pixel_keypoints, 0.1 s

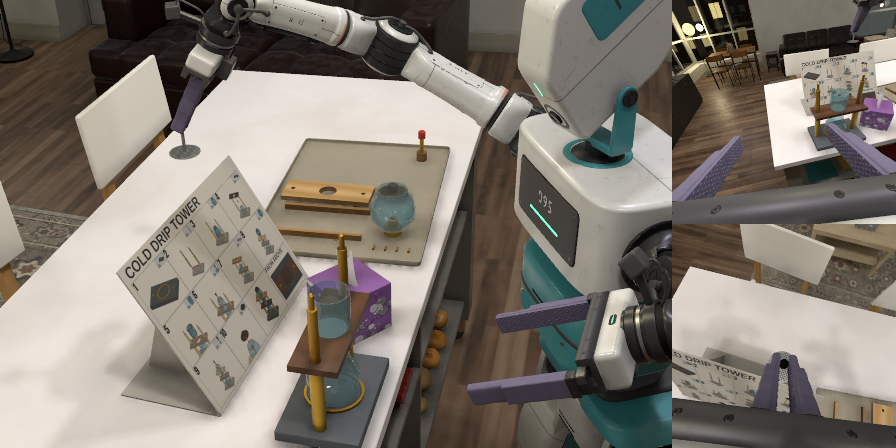R -277 -181 1636, -42 73 53, 17 -52 84, 12. L 190 158 1093, -82 22 53, 37 -50 78, 128. Base. Camera 1055, -4 -86 -52

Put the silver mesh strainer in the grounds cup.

R368264467342353471346346465 L753673500670642500641755500 B500500500
